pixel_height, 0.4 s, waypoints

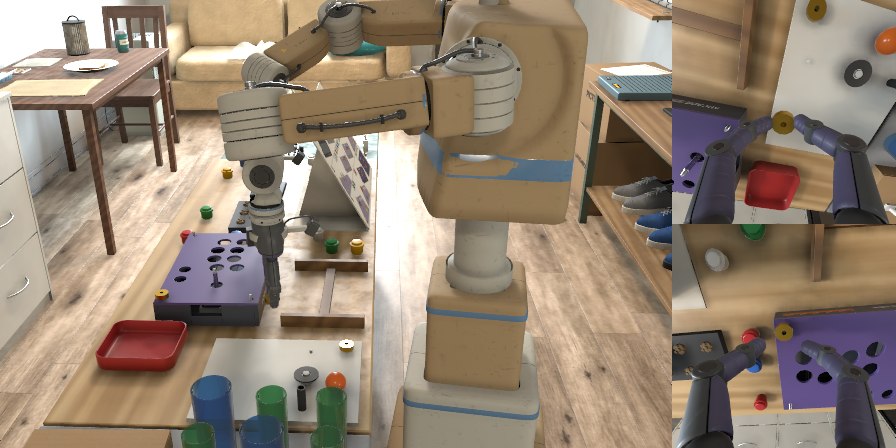R -162 631 1416, 1 100 0, -16 0 -99, 38, tips 0 -28 146, 0 27 147. L -124 637 1065, 0 100 0, 21 0 -98, 20, tips 0 18 146, 0 -19 146. Base. Camera 749, -1 43 90, 100 2 0

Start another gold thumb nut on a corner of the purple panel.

R267209118500500500501t500500500i500500500 L254274121501466501485t500488496i500518493 B500500499
